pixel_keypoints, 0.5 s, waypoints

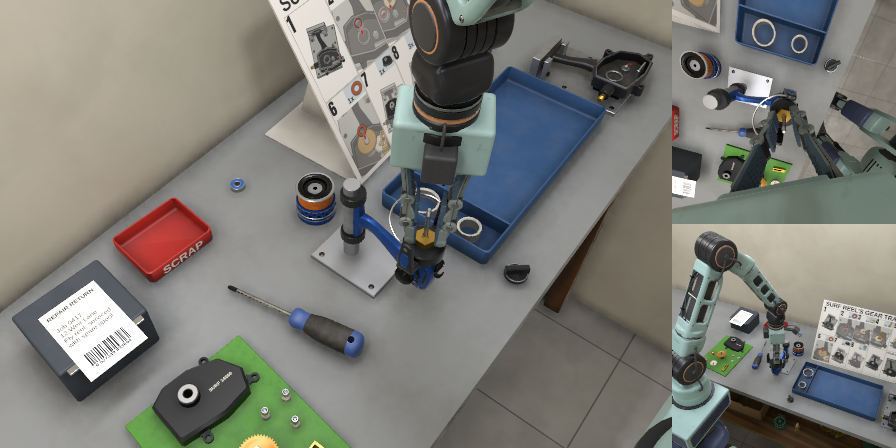R 106 3 764, 1 62 78, 99 12 -11, 22. Base. Camera 746, -2 -62 -78

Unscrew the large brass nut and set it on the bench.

R601395499585511490594494509 B500500500
